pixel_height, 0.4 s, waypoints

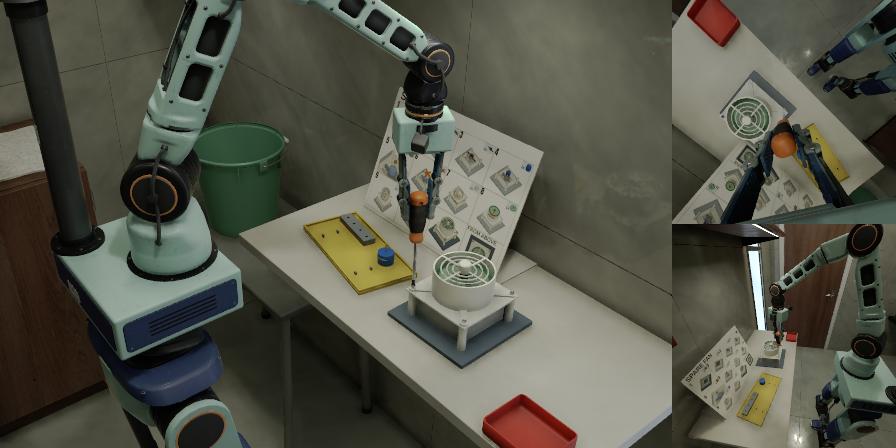R 145 700 1160, 0 100 0, -99 0 -11, 32. Base. Camera 955, 0 54 84, 100 0 0

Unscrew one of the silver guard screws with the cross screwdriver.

R417203261500520500468 B500500500
